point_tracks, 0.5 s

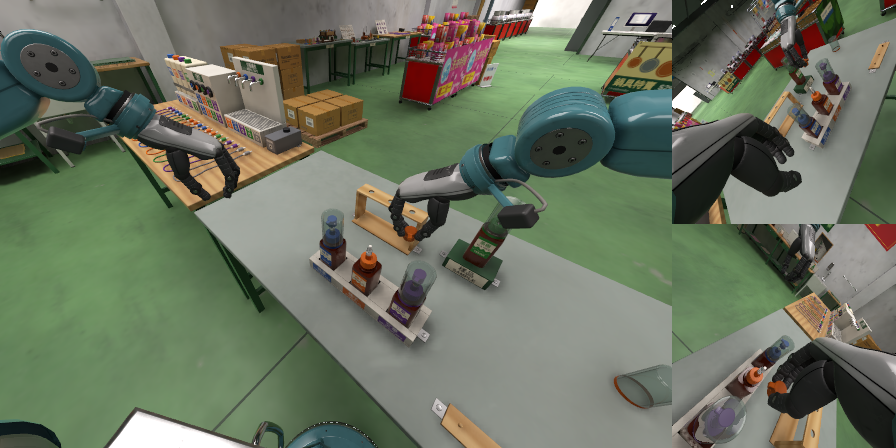R 133 11 399, 2 70 71, -80 -42 44, 13, tips 15 32 124, 24 59 126, 7 60 125. L -226 -61 420, 0 71 70, -92 27 -28, 22, tips 15 -28 124, 24 -65 125, 6 -65 126. Base. Head 12 45. Camera 1344, 0 -71 -70
0: (428.6, 170.9, 0.314)
1: (418.8, 233.5, 0.392)
2: (401.3, 225.5, 0.406)
3: (0.015, 0.032, 0.124)
4: (0.024, 0.059, 0.126)
5: (0.007, 0.060, 0.125)
10: (184.6, 125.3, 0.336)
11: (202.7, 193.0, 0.415)
12: (226.4, 187.9, 0.426)
13: (0.015, -0.028, 0.124)
14: (0.024, -0.065, 0.125)
15: (0.006, -0.065, 0.126)
base: (0.000, 0.000, 0.000)
head: (0.210, 0.778)

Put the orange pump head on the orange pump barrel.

0: (378.7, 183.6, 0.358)
1: (374.6, 237.0, 0.438)
2: (368.0, 230.7, 0.449)
3: (0.017, 0.052, 0.117)
4: (0.022, 0.048, 0.122)
5: (0.006, 0.052, 0.121)
10: (184.6, 125.1, 0.336)
11: (202.6, 192.9, 0.415)
12: (226.5, 187.7, 0.426)
